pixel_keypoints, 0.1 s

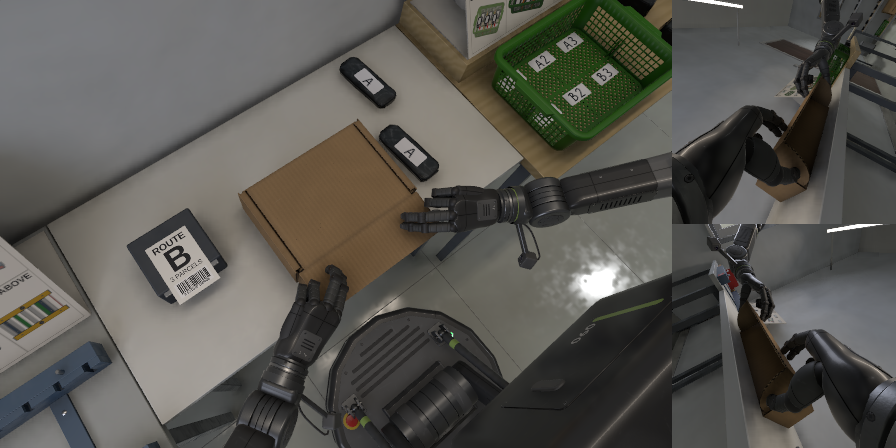R 148 -10 811, -82 -1 57, -56 14 -82, 67, tips 14 4 124, 23 88 125, 6 85 125, -9 41 64, -21 39 58. L -25 108 757, -1 -58 82, -59 66 46, 60, tips 14 -9 125, 23 -85 125, 6 -82 126, -10 -41 64, -21 -39 58. Base. Camera 812, 5 -34 -94

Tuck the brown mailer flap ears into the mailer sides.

R643492501586488499568497505t502502500i501498500m500500500r500500499l499500499 L485672505474610503499570507t502498500i501502500m500500500r500500500l501500499 B500500500
